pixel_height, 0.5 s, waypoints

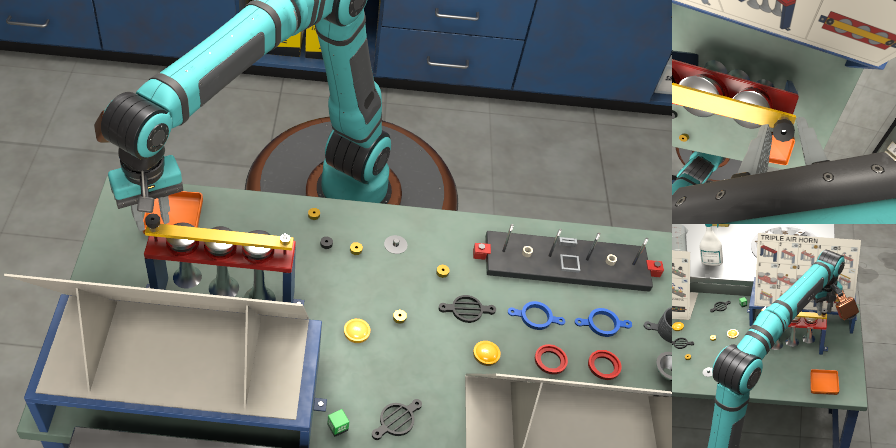R -259 1154 960, 0 100 0, -91 0 -40, 33. Camera 1374, 4 77 64, 100 -5 0

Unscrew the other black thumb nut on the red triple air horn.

R151218220500579500481
